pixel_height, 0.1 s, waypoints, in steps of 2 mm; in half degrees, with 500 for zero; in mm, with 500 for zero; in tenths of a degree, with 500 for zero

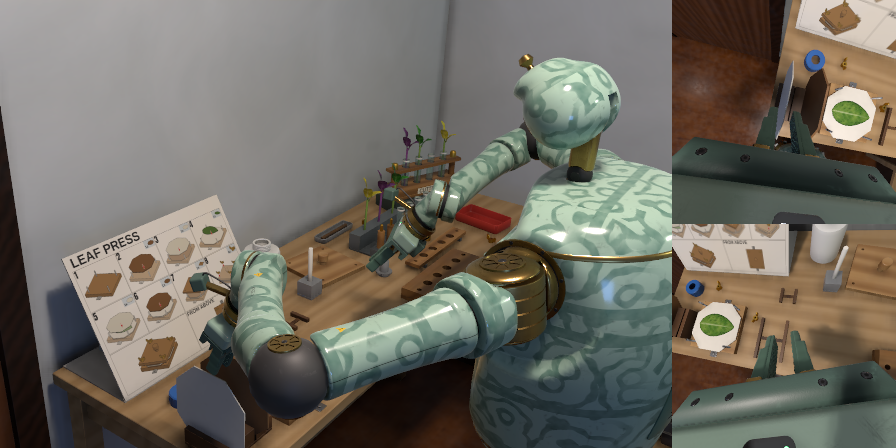R 112 740 1424, -61 77 16, 25 0 97, 20. L -163 735 1037, -34 91 23, 57 0 82, 19. Base. Camera 1759, 2 42 91, 100 -4 0

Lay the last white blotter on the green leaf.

R373262509500500500500 L217364507500501500501 B500500500
